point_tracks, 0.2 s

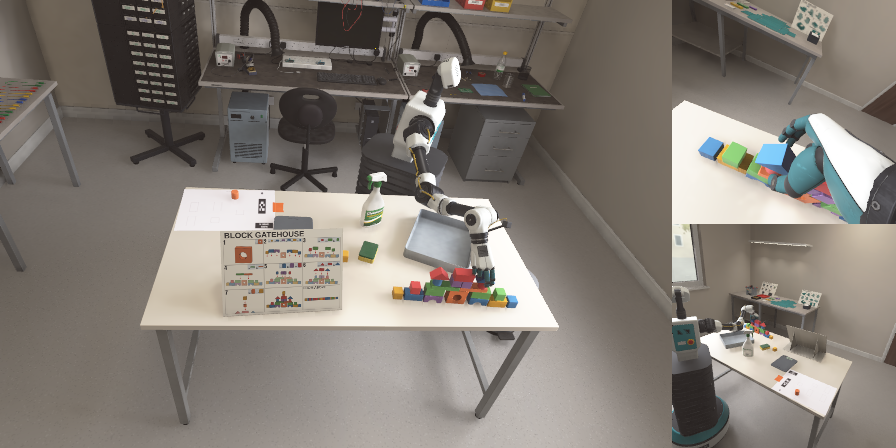R 549 194 1609, 17 76 62, -2 64 -77, 51, tips 14 14 125, 24 79 126, 6 79 125, -10 41 60, -22 40 54. Base. Camera 1256, 10 -77 -63
0: (486.6, 252.5, 1.534)
1: (482.7, 269.2, 1.636)
2: (487.4, 283.3, 1.581)
3: (0.014, 0.014, 0.125)
4: (0.024, 0.079, 0.126)
5: (0.006, 0.079, 0.125)
6: (-0.010, 0.041, 0.060)
7: (-0.022, 0.040, 0.054)
base: (0.000, 0.000, 0.000)

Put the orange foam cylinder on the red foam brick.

0: (486.5, 252.4, 1.534)
1: (482.7, 269.1, 1.636)
2: (487.4, 283.4, 1.581)
3: (0.015, 0.013, 0.124)
4: (0.024, 0.080, 0.125)
5: (0.006, 0.080, 0.125)
6: (-0.010, 0.041, 0.063)
7: (-0.022, 0.040, 0.057)
